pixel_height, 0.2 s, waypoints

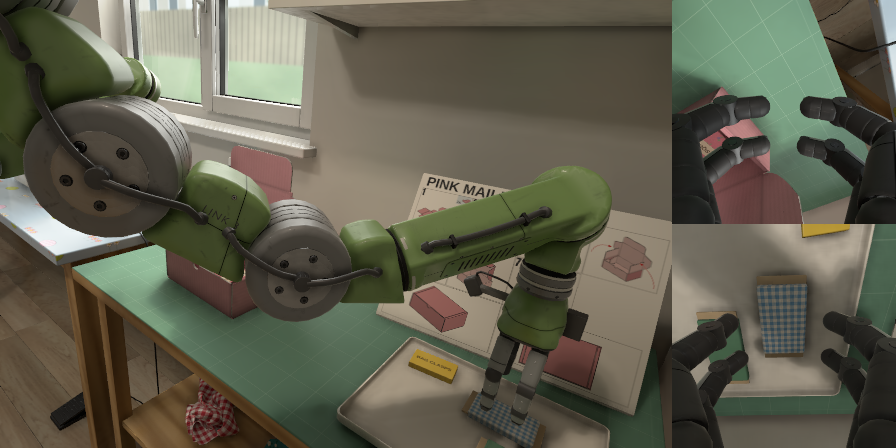R 268 356 417, 0 100 0, 60 0 80, 70, tips 19 -45 147, 18 40 147, -18 42 147, -18 -42 147. L -377 283 820, 3 99 10, -37 -8 93, 21, tips 19 19 131, 18 -18 130, -18 -19 130, -18 19 130. Base. Camera 417, 3 33 94, 100 -9 0

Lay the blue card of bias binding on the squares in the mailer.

R507397043499500500494t500503500i500498500m500497500r500503500 L152204133500500500501t500501501i500500500m500500500r500501501 B500500500
